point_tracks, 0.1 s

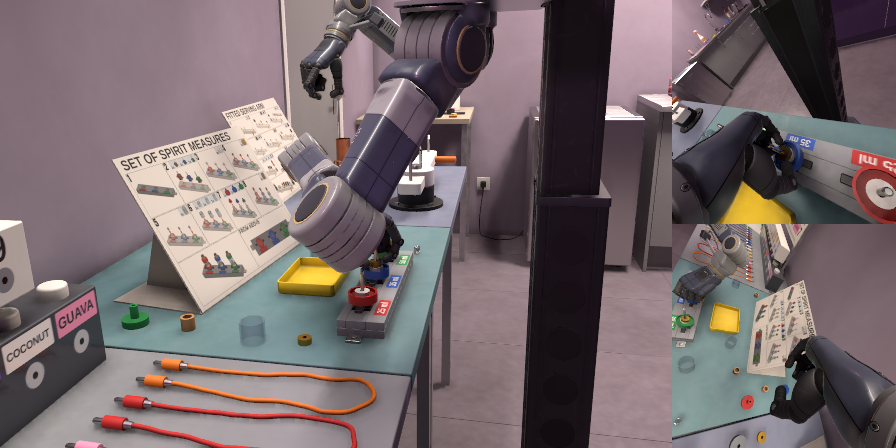R -24 -280 1425, 4 96 28, -71 22 -67, 17, tips 17 24 106, 17 70 107, 6 44 74, -10 40 66, -21 39 60. L 71 77 1120, 9 98 19, -86 18 -48, 16, tips 17 -25 107, 17 -68 108, 7 -44 74, -10 -40 65, -22 -40 57. Base. Camera 447, -4 -96 -28
0: (321.9, 44.8, 1.392)
1: (330.2, 98.9, 1.438)
2: (318.3, 100.4, 1.413)
3: (0.017, 0.024, 0.106)
4: (0.017, 0.070, 0.107)
5: (0.006, 0.044, 0.074)
6: (-0.010, 0.040, 0.066)
7: (-0.021, 0.039, 0.060)
10: (369.5, 199.9, 1.097)
11: (366.7, 268.1, 1.112)
12: (383.2, 263.9, 1.129)
13: (0.017, -0.025, 0.107)
14: (0.017, -0.068, 0.108)
15: (0.007, -0.044, 0.074)
16: (-0.010, -0.040, 0.065)
17: (-0.022, -0.040, 0.057)
base: (0.000, 0.000, 0.000)

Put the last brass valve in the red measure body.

0: (322.0, 44.8, 1.391)
1: (330.4, 98.8, 1.438)
2: (318.3, 100.4, 1.412)
3: (0.017, 0.024, 0.107)
4: (0.018, 0.070, 0.107)
6: (-0.010, 0.040, 0.065)
7: (-0.021, 0.039, 0.059)
16: (-0.010, -0.040, 0.066)
17: (-0.022, -0.040, 0.058)
